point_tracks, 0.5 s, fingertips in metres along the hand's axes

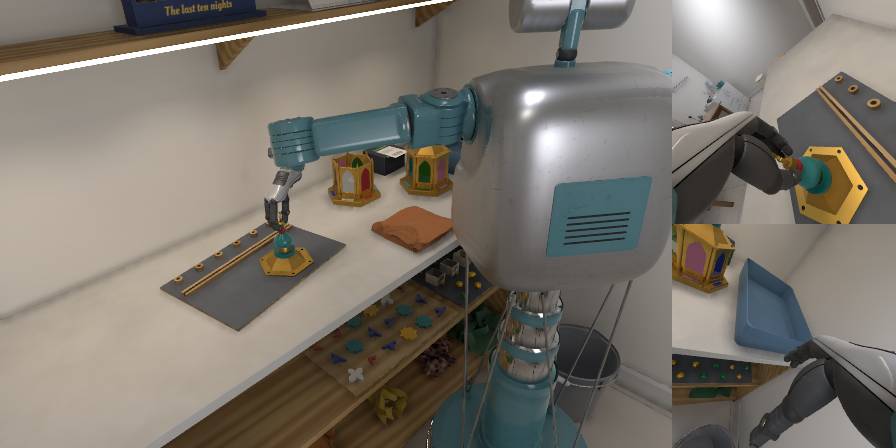R 694 -183 1432, 6 87 50, -8 -49 87, 96, tips 15 -12 123, 21 106 124, 4 106 125. L -142 -4 1236, 6 87 50, 41 -47 78, 23, tips 16 -28 124, 21 -66 126, 4 -66 125. Base. Camera 733, -6 -87 -50
0: (574.8, 123.0, 1.372)
1: (577.1, 169.6, 1.381)
2: (557.7, 154.8, 1.482)
3 thumb: (0.015, -0.012, 0.123)
4 index: (0.021, 0.106, 0.124)
5 middle: (0.004, 0.106, 0.125)
10: (274.1, 178.9, 1.176)
11: (284.0, 217.5, 1.252)
12: (275.6, 225.3, 1.219)
13 thumb: (0.016, -0.028, 0.124)
14 index: (0.021, -0.066, 0.126)
15 middle: (0.004, -0.066, 0.125)
base: (0.000, 0.000, 0.000)

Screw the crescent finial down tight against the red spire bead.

0: (574.9, 123.0, 1.372)
1: (577.2, 169.6, 1.381)
2: (557.8, 154.8, 1.482)
10: (274.4, 178.9, 1.176)
11: (283.2, 218.3, 1.249)
12: (276.9, 224.4, 1.223)
13 thumb: (0.016, -0.033, 0.124)
14 index: (0.021, -0.060, 0.126)
15 middle: (0.004, -0.061, 0.125)
